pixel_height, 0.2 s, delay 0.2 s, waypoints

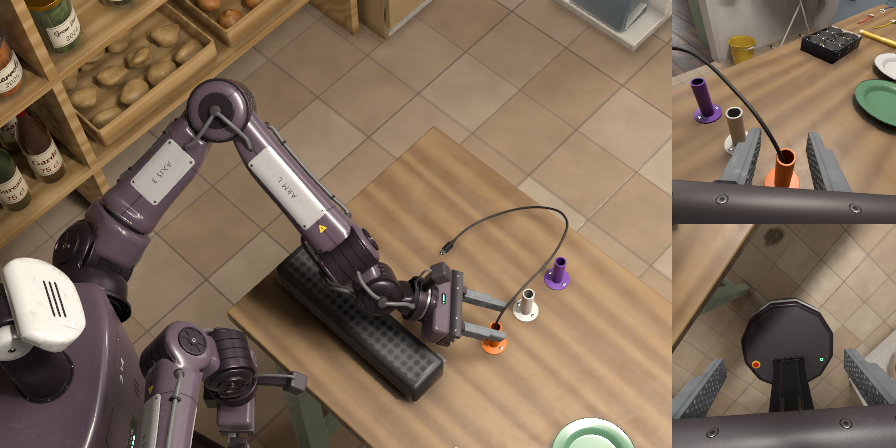R -233 1543 572, 0 100 0, 0 0 -100, 110. L 146 1618 750, 89 44 -8, -9 1 -100, 42. Camera 1697, -6 86 50, 100 7 0

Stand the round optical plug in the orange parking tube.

R246416155500500500500 L461310108499500500507
